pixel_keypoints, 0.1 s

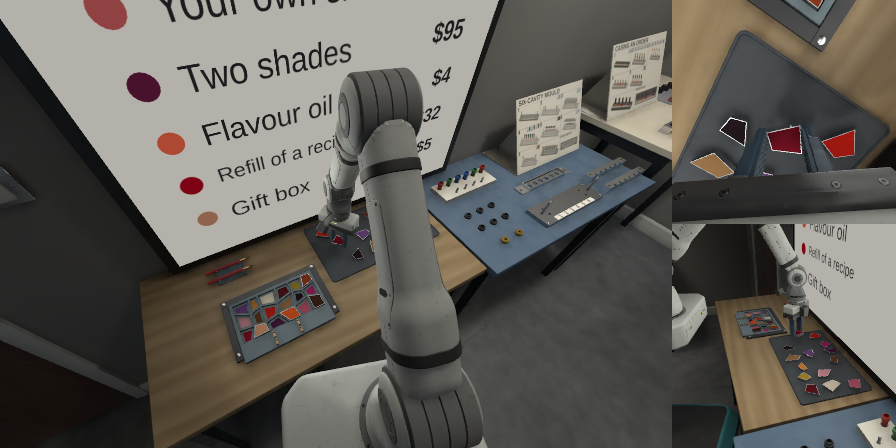R 8 53 914, 0 67 74, -91 -31 29, 35. Base. Camera 774, 0 -67 -74

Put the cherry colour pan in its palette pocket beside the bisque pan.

R485503453489544462484540453 B500500500
